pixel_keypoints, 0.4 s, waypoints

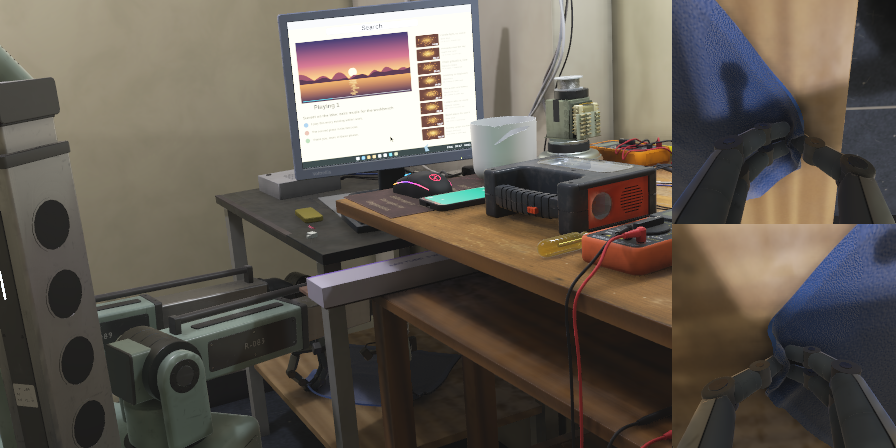R 144 384 1767, 9 97 24, -32 -21 93, 1, tips 0 -9 143, 12 8 144, -12 9 144. L -55 379 1870, 12 96 24, -94 18 -27, 0, tips 0 16 143, 12 -2 143, -12 0 145. Camera 1033, -10 -97 -23

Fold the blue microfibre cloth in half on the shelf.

R559678499564754501561750498t500515493i500490496m500489496 L470664500472736499480733499t500487495i500507497m500515493
